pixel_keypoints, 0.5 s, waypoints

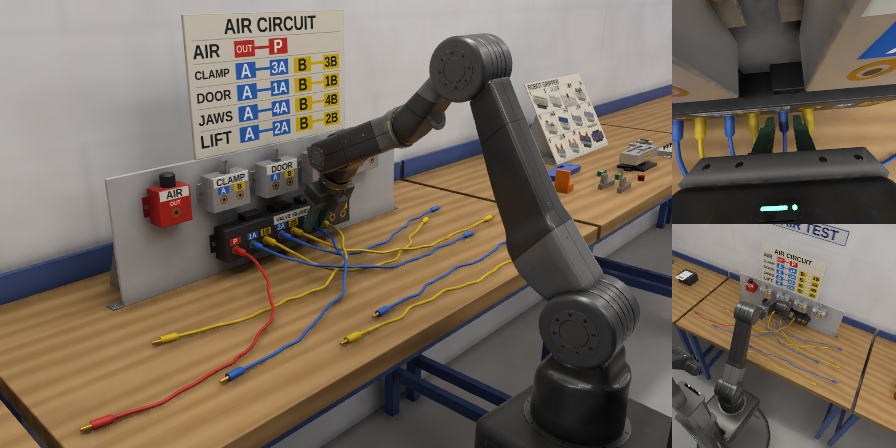R -50 -1 1440, -34 70 63, 71 -25 66, 26. Base. Camera 555, -1 -94 -34

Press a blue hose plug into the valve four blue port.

R504428479477492476491485479 B500500500
